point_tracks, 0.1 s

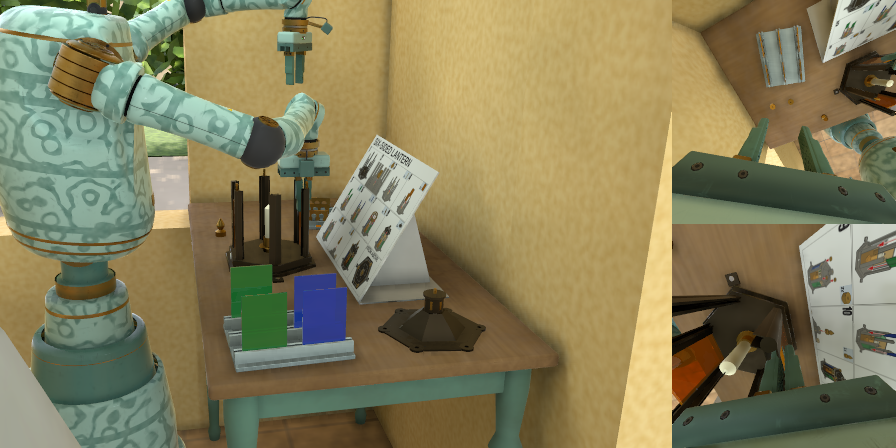R -75 -42 1584, -3 95 30, 97 -4 22, 5. L -108 -379 1825, -3 96 29, -40 25 -88, 43. Base. Camera 1336, 2 -96 -29
0: (302.7, 152.8, 1.548)
1: (296.7, 204.9, 1.581)
2: (307.4, 204.5, 1.587)
10: (294.3, 31.2, 1.790)
11: (288.2, 79.4, 1.798)
12: (299.1, 77.7, 1.853)
base: (0.000, 0.000, 0.000)

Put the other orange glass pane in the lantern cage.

0: (302.9, 152.9, 1.549)
1: (294.2, 205.1, 1.580)
2: (310.2, 204.5, 1.588)
10: (294.4, 31.2, 1.790)
11: (288.3, 79.4, 1.798)
12: (299.2, 77.7, 1.853)
